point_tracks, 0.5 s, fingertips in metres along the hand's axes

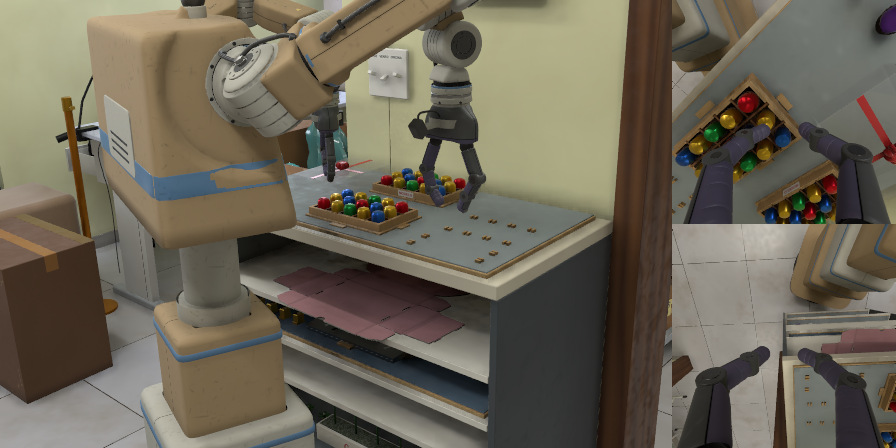R 175 -37 1221, 4 94 32, -66 -22 72, 30, tips 0 -24 146, 0 23 146. L -16 -113 1749, 4 95 31, -16 -31 94, 31, tips 0 24 146, 0 -23 147. Base. Camera 550, -4 -95 -32
0: (450.2, 121.2, 1.182)
1: (462.4, 202.0, 1.203)
2: (437.4, 195.5, 1.239)
3 thumb: (0.000, -0.024, 0.146)
4 index: (0.000, 0.023, 0.146)
10: (325.3, 117.0, 1.712)
11: (326.0, 168.5, 1.773)
12: (329.4, 174.2, 1.725)
13 thumb: (0.000, 0.024, 0.146)
14 index: (0.000, -0.023, 0.147)
base: (0.000, 0.000, 0.000)

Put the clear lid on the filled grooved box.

0: (450.1, 121.1, 1.183)
1: (462.4, 201.8, 1.203)
2: (437.3, 195.3, 1.240)
3 thumb: (0.000, -0.023, 0.146)
10: (336.3, 105.9, 1.828)
11: (333.7, 154.8, 1.889)
12: (343.3, 159.2, 1.845)
